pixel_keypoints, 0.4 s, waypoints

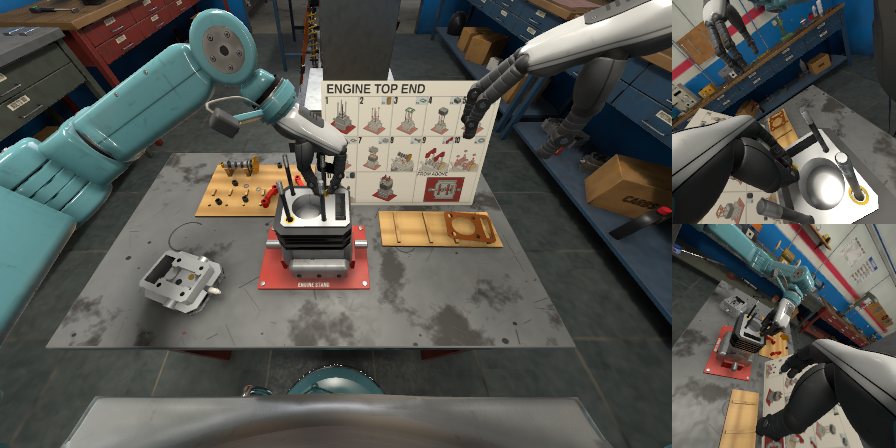R 216 -109 280, 0 57 82, -87 -41 28, 72, tips 15 3 125, 21 90 126, 4 90 126. L -21 -65 399, 1 69 72, -100 7 -6, 1, tips 16 -36 125, 16 -58 126, 6 -45 63. Base. Head 0 55. Camera 495, 0 -57 -82

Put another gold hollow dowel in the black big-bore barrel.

R763173500709385502634354498t500500500i500500500m500500500 L487342503485445503493445502t501493498i501509497m500500501 B500500500 E499500
